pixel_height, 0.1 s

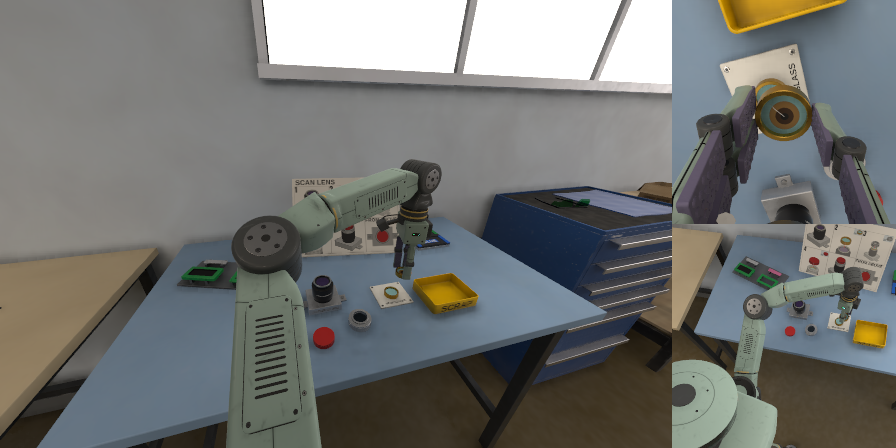R 184 362 497, -1 100 -1, -2 -1 -100, 40. Base. Camera 476, 0 42 91, 100 0 0

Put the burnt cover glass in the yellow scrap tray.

R423267111501502499490 B500500500
